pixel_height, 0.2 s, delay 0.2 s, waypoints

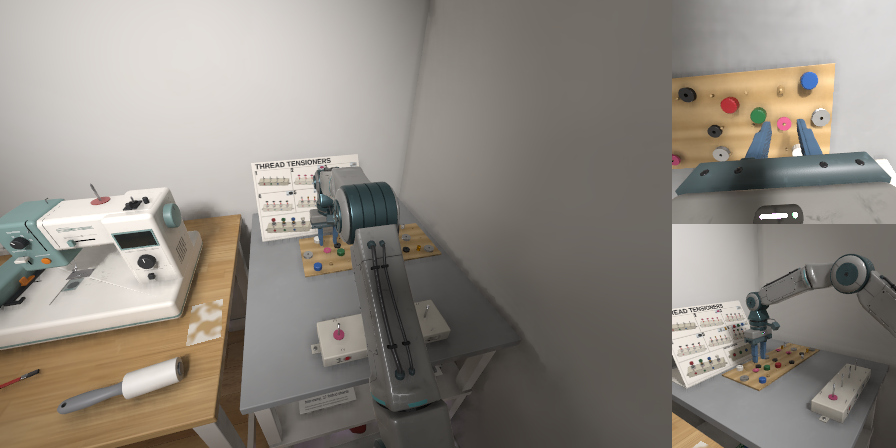R -28 555 695, -1 100 -1, -97 -1 -22, 36. Base. Camera 633, 0 57 82, 100 0 0

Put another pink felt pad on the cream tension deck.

R327241058501499500500 B500500500
